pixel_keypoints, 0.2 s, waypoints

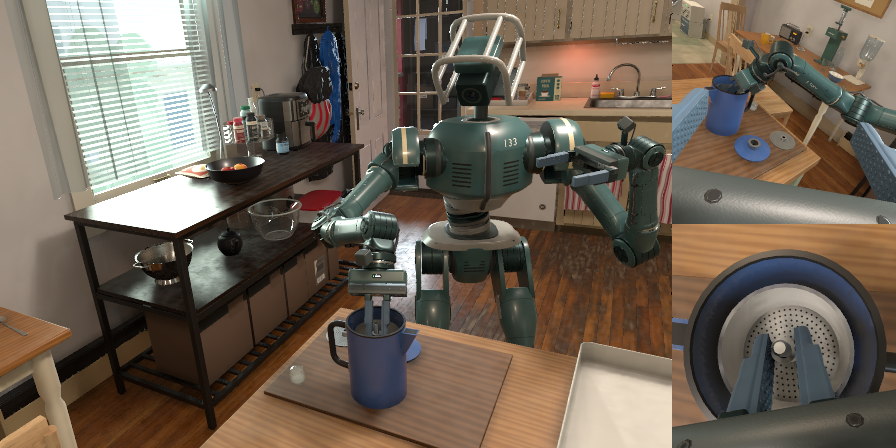R 78 209 970, -4 97 -25, -98 0 19, 17. L 469 -111 1070, -96 21 -17, -25 -42 87, 110. Base. Camera 673, -7 -94 -34

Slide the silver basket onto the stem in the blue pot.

R541569499545662502534661498 L770404500
